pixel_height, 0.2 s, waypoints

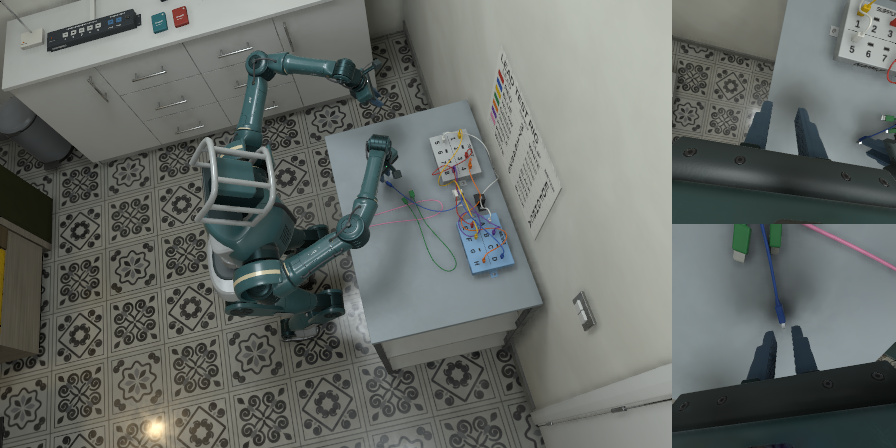R -93 1649 877, -1 100 0, -67 0 -74, 20. L -97 1524 1109, 43 90 8, 20 0 -98, 29. Base. Camera 1699, -15 91 39, 99 16 0

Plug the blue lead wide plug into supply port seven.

R383176039 L377098176 B500500500
